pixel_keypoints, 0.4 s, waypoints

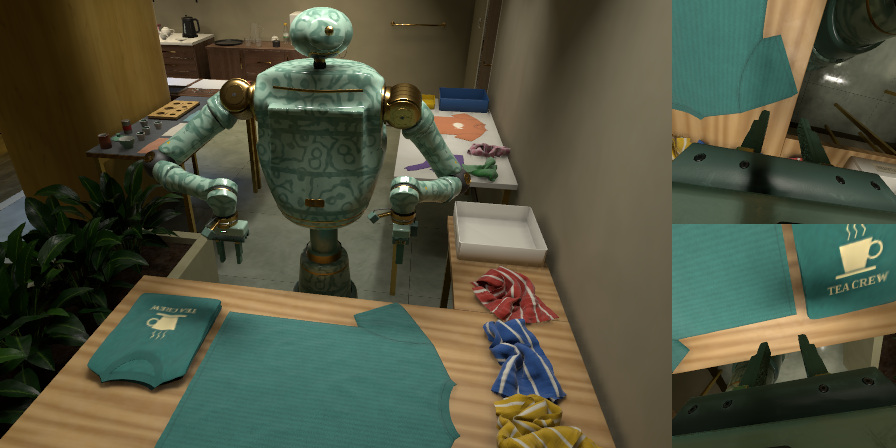R -307 101 1344, 0 86 50, -99 -8 13, 40. L 188 92 1359, 1 86 51, 16 -50 85, 40. Base. Camera 1801, 0 -86 -51

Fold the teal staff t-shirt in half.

R394541538408591537389588537 L562536538561576536560594537 B500500500
